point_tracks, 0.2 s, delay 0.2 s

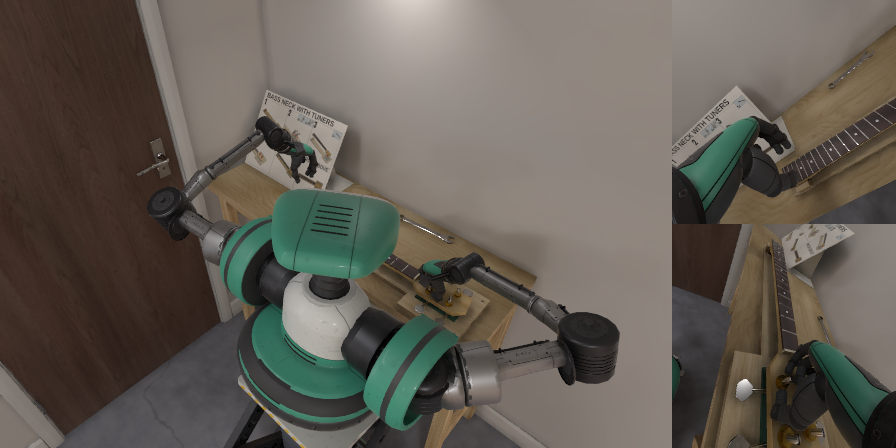R 262 190 1284, 1 75 66, -36 -61 71, 14, tips 17 27 106, 17 68 108, 6 44 74, -10 40 67, -22 39 60. L -99 -148 1410, -1 76 65, -68 47 -56, 33, tips 15 -23 124, 23 -71 125, 6 -71 125, -10 -40 66, -21 -39 60. Base. Camera 1890, 0 -76 -65
0: (434.4, 260.7, 1.205)
1: (431.7, 295.0, 1.272)
2: (425.6, 286.3, 1.296)
3: (0.017, 0.027, 0.106)
4: (0.017, 0.068, 0.108)
5: (0.006, 0.044, 0.074)
6: (-0.010, 0.040, 0.067)
7: (-0.022, 0.039, 0.060)
10: (301.2, 140.8, 1.332)
11: (296.5, 178.5, 1.395)
12: (309.0, 171.4, 1.425)
13: (0.015, -0.023, 0.124)
14: (0.023, -0.071, 0.125)
15: (0.006, -0.071, 0.125)
16: (-0.010, -0.040, 0.066)
17: (-0.021, -0.039, 0.060)
base: (0.000, 0.000, 0.000)

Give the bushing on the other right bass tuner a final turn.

0: (434.5, 260.8, 1.205)
1: (430.9, 294.0, 1.275)
2: (426.4, 287.5, 1.293)
3: (0.018, 0.032, 0.106)
4: (0.018, 0.059, 0.108)
6: (-0.010, 0.040, 0.066)
7: (-0.021, 0.039, 0.060)
10: (301.3, 140.8, 1.333)
11: (296.5, 178.6, 1.396)
12: (309.1, 171.4, 1.425)
13: (0.015, -0.022, 0.124)
14: (0.024, -0.071, 0.125)
